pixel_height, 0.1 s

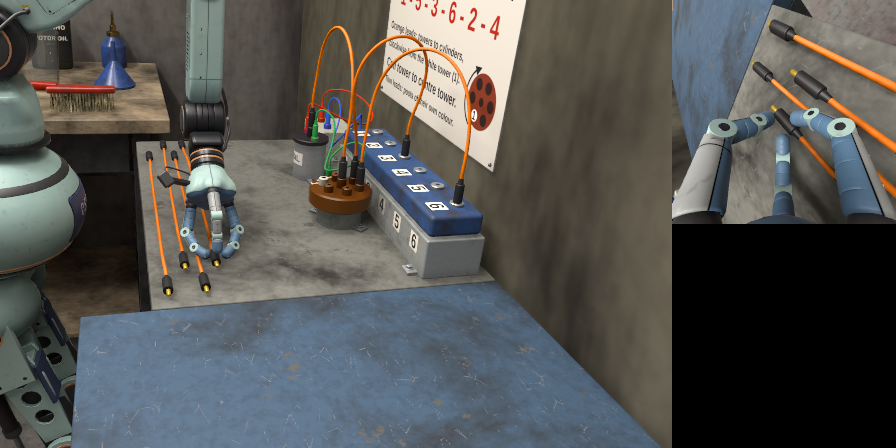R -161 534 1005, 21 69 -69, -20 72 66, 24, tips 0 -21 147, 18 7 146, -18 9 146. Base. Camera 552, 4 42 91, 100 -8 0

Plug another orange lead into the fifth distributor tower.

R214251015500500500502t500500500i500506502m500502500
